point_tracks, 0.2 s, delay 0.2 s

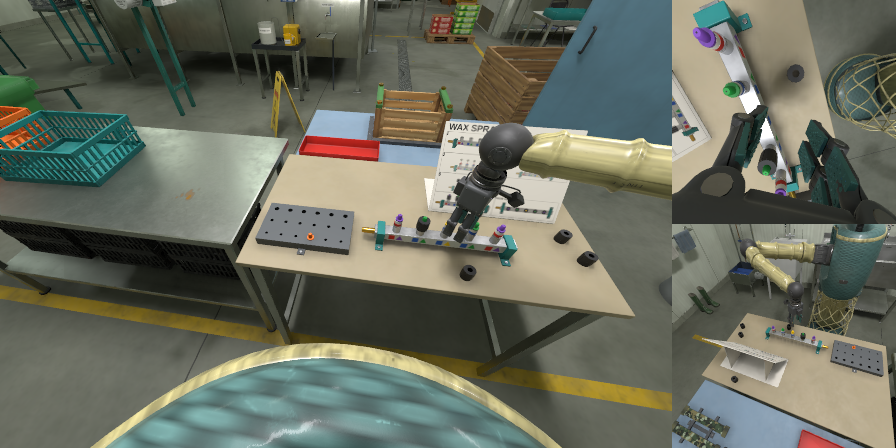R 323 6 658, -1 67 75, -70 53 -48, 52. Base. Camera 619, 0 -67 -74
0: (479.1, 190.1, 0.568)
1: (465.5, 218.1, 0.675)
2: (452.6, 233.0, 0.641)
base: (0.000, 0.000, 0.000)

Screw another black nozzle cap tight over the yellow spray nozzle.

0: (492.7, 209.8, 0.570)
1: (466.1, 231.8, 0.684)
2: (476.0, 253.9, 0.635)
